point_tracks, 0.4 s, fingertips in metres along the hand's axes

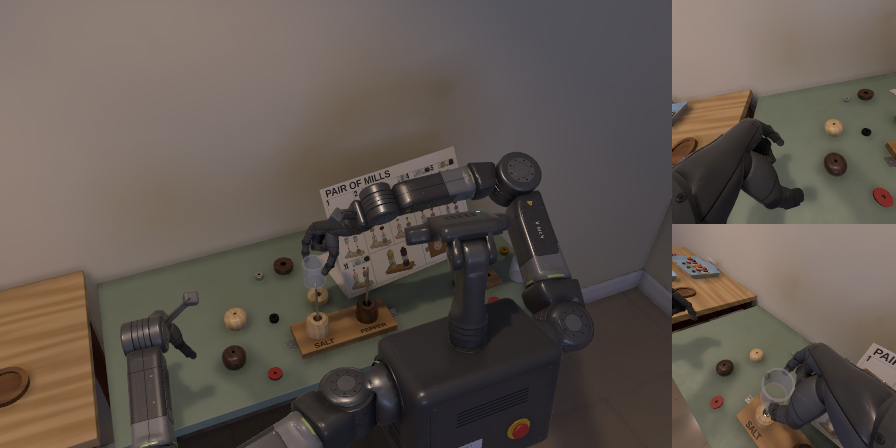R -45 89 1357, -26 89 37, -70 -44 57, 29, tips 15 17 124, 15 77 125, 6 45 63, -10 42 56, -22 42 51. L -326 248 1276, 33 56 76, 62 48 -62, 47, tips 15 -4 124, 15 -89 125, 7 -43 74, -10 -40 66, -21 -39 59. Base. Camera 1164, -2 -78 -63
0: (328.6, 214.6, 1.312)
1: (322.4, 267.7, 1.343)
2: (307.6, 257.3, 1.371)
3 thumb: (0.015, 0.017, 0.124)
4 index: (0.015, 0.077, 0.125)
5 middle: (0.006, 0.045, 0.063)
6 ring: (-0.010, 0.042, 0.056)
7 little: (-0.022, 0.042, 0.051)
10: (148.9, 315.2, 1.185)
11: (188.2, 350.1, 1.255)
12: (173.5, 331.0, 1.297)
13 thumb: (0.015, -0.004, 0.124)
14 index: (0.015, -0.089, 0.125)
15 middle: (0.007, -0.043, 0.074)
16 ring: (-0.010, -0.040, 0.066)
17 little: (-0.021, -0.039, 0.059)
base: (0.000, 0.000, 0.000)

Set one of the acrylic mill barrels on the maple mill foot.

0: (330.4, 236.5, 1.353)
1: (322.0, 285.9, 1.388)
2: (312.2, 278.8, 1.407)
3 thumb: (0.015, 0.029, 0.122)
4 index: (0.016, 0.065, 0.123)
5 middle: (0.006, 0.044, 0.064)
6 ring: (-0.010, 0.042, 0.057)
7 little: (-0.021, 0.041, 0.051)
10: (149.0, 315.2, 1.185)
11: (188.2, 350.1, 1.255)
12: (173.5, 330.9, 1.297)
14 index: (0.015, -0.090, 0.125)
